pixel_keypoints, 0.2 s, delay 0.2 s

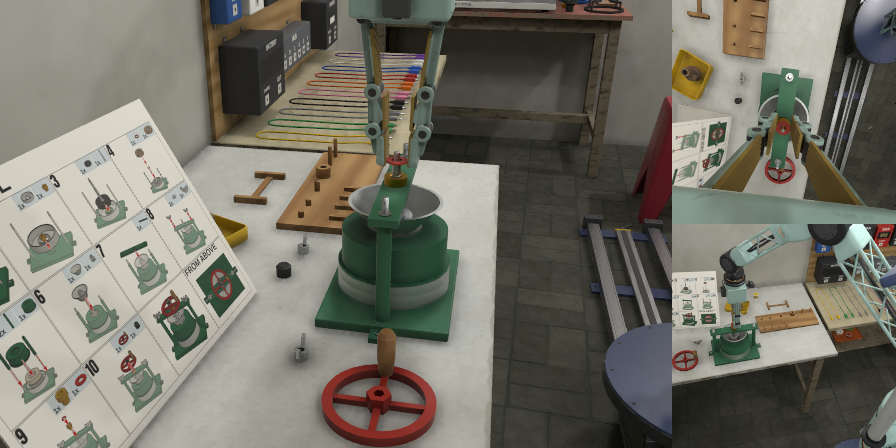R 81 -101 935, 1 91 42, 98 9 -20, 27. Camera 517, -1 -90 -43

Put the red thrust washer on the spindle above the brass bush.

R564257506545393505577396506
